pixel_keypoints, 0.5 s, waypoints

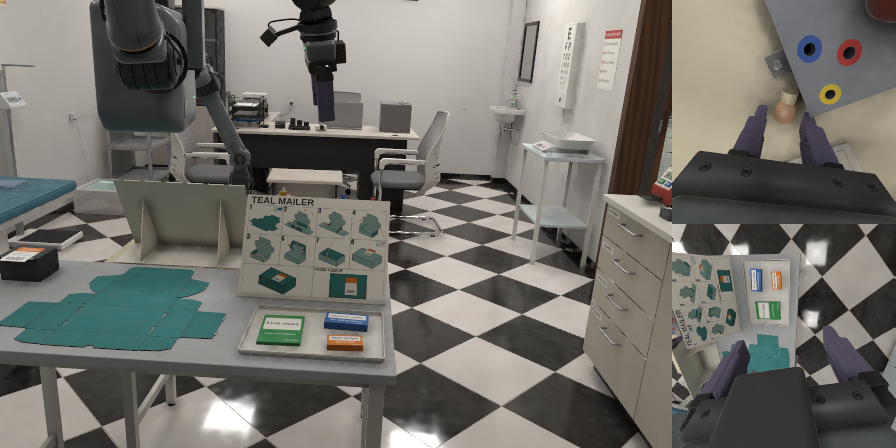R -23 -220 1090, 6 88 47, 13 46 -88, 94. L -348 45 2120, -5 96 28, 79 20 -58, 42. Base. Camera 681, 4 -96 -28

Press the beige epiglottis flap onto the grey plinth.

R482225500 L404472501406521507402519496 B500500500
